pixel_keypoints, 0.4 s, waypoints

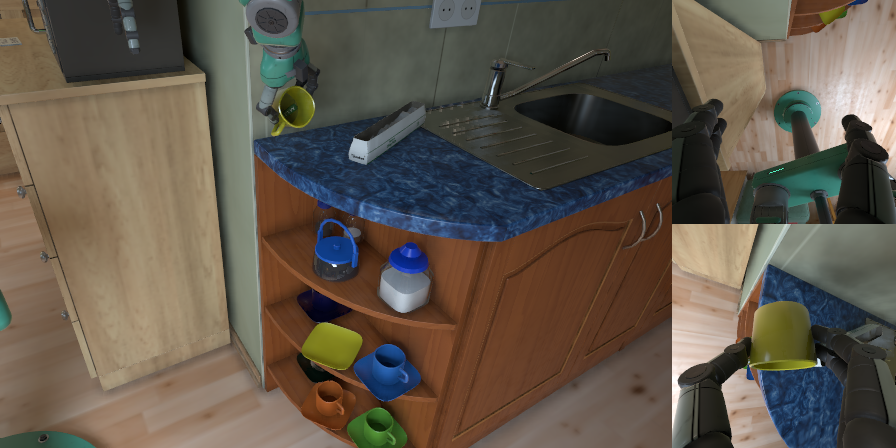R -85 -221 874, -1 37 93, 64 -71 29, 59, tips 0 -40 145, 12 35 146, -12 38 146. L -375 -342 867, -5 83 55, 44 51 -74, 126, tips 0 75 145, 12 -74 147, -12 -74 147. Camera 928, 5 -84 -55

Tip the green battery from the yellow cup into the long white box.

R500252576480320575499285567t500535490i500474494m500471493 L280122500299232500289205500
